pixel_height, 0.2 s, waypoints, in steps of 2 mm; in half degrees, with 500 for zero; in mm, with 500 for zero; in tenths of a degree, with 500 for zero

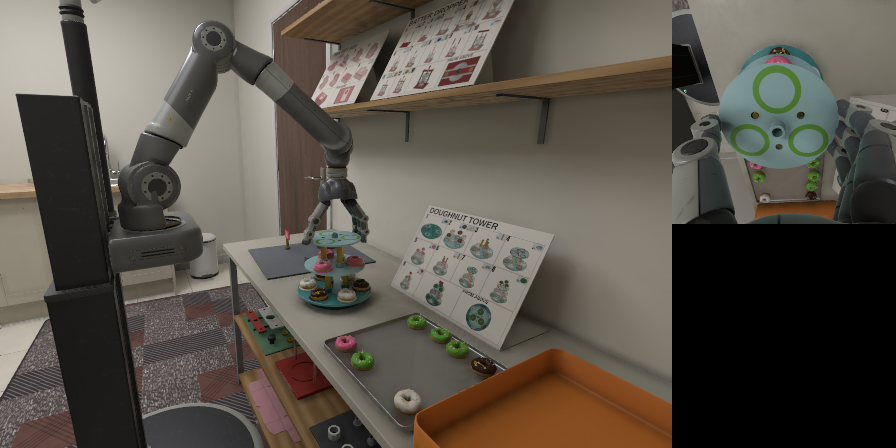R 4 288 1023, 0 100 0, 93 0 38, 152, tips 0 -96 174, 30 74 179, 0 79 178, -30 73 179. Base. Camera 1246, 0 24 97, 100 0 0

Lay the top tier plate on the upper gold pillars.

R336235478500500500485t500514506i500494501m500487502r500495501 B500500500
